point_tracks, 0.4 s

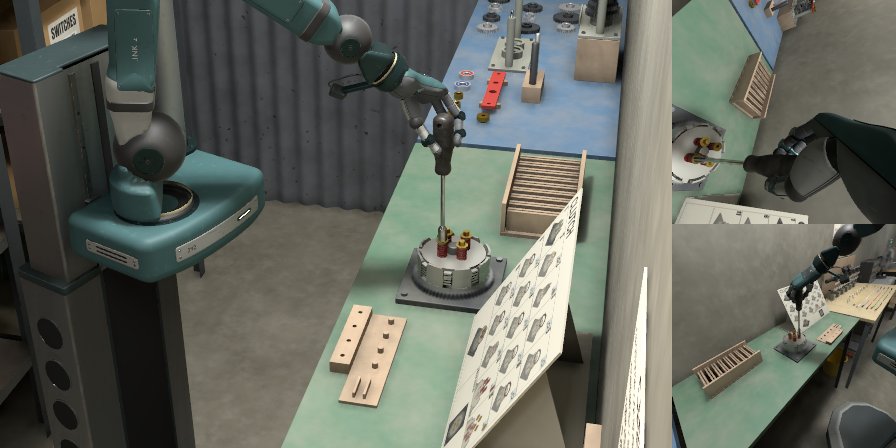R 175 -131 1743, 40 92 5, 73 -35 58, 25, tips 14 25 125, 24 65 125, 7 66 126. Base. Camera 1041, -2 -86 -50
0: (414.1, 73.7, 1.737)
1: (433.8, 146.5, 1.730)
2: (452.6, 137.9, 1.756)
3: (0.014, 0.025, 0.125)
4: (0.024, 0.065, 0.125)
5: (0.007, 0.066, 0.126)
base: (0.000, 0.000, 0.000)

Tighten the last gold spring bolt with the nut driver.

0: (416.3, 75.9, 1.734)
1: (438.9, 147.5, 1.731)
2: (451.5, 141.9, 1.748)
3: (0.016, 0.029, 0.124)
4: (0.023, 0.063, 0.125)
5: (0.006, 0.065, 0.125)
